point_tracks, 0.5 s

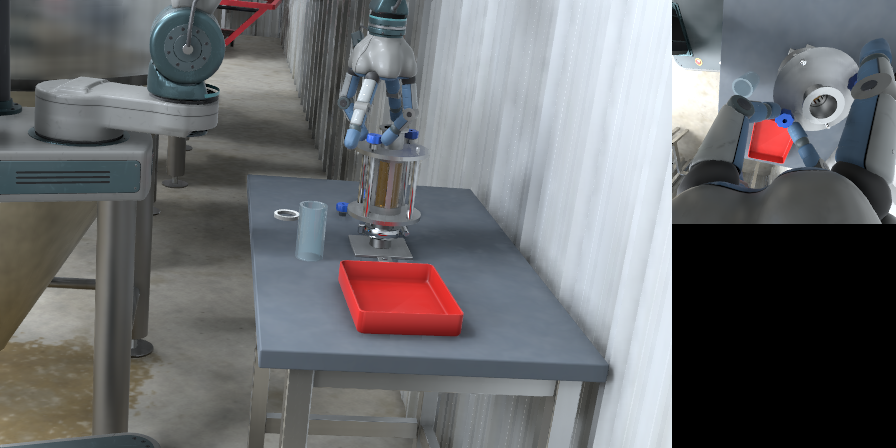R 63 -148 1643, -10 94 32, 93 20 -31, 21, tips 0 -19 157, 115 0 145, 0 21 157, -116 0 145. Camera 577, 10 -95 -31
0: (382.3, 58.3, 1.605)
1: (361.9, 129.6, 1.649)
2: (385.8, 134.0, 1.636)
3: (0.000, -0.019, 0.157)
4: (0.115, 0.000, 0.145)
5: (0.000, 0.021, 0.157)
6: (-0.116, 0.000, 0.145)

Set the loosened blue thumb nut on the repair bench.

0: (383.4, 49.0, 1.600)
1: (366.8, 121.9, 1.639)
2: (382.9, 124.0, 1.637)
3: (0.000, -0.011, 0.153)
4: (0.102, 0.000, 0.154)
5: (0.000, 0.006, 0.150)
6: (-0.104, 0.000, 0.153)
